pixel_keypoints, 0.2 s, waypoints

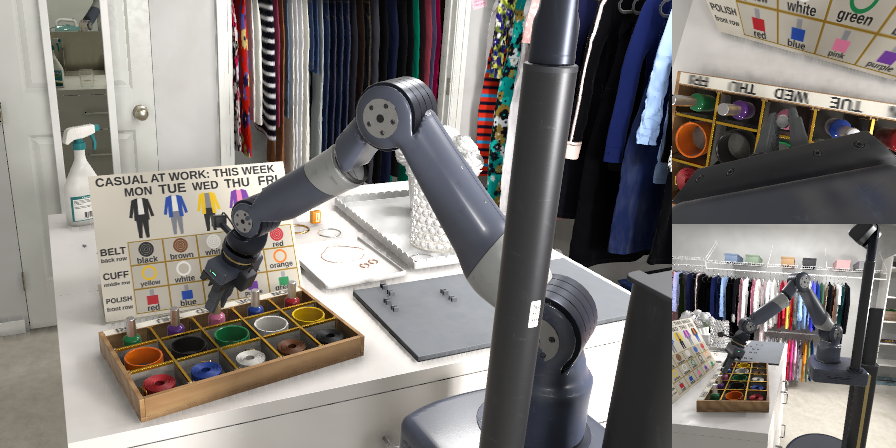R -229 150 1342, -41 74 53, 54 -27 79, 16. Base. Camera 1592, 3 -94 -34

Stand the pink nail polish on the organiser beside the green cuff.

R401552501377622506383616496 B500499500
